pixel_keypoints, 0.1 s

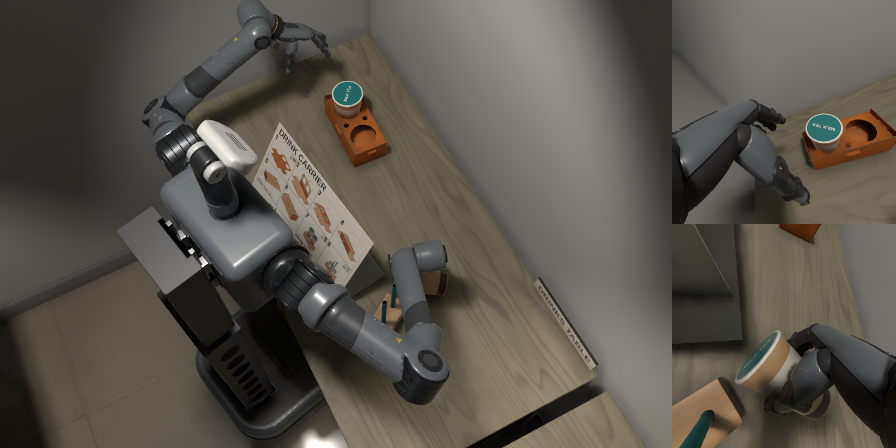R 212 143 1860, -3 72 69, 12 -68 72, 70, tips 16 4 124, 28 92 125, 6 90 125, -16 88 121. L -80 -453 1946, 19 61 77, -84 51 -20, 96, tips 17 13 122, 29 -106 123, 6 -107 124, -18 -107 121. Base. Camera 1792, -4 -43 -90

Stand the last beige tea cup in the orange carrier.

R586530494580593497581562491t501518499i499488500m500493499r500497500 L461202500t500500500i500500500m500500500r501500500 B500500500
